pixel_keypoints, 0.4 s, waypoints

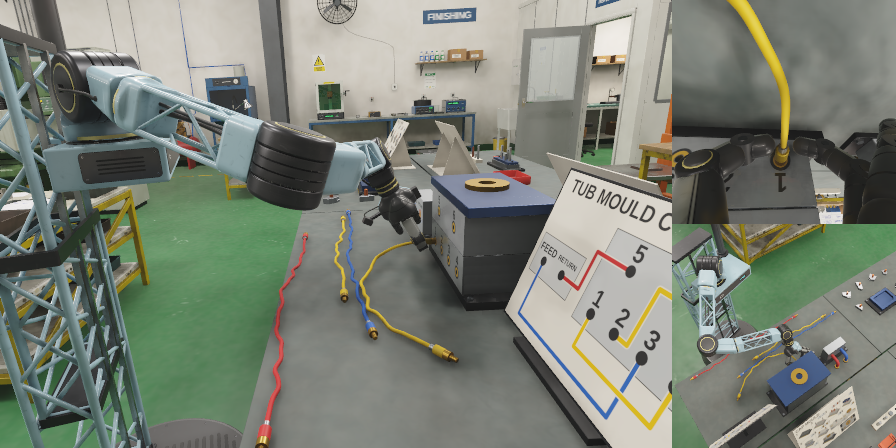R 230 54 1159, 51 79 33, -6 -34 94, 21, tips 0 -23 158, 30 121 160, 0 21 160, -30 122 159. Camera 457, -5 -95 -30

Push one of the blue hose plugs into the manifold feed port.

R550450500572508499568499506t500497500i500503497m500503500r500503496
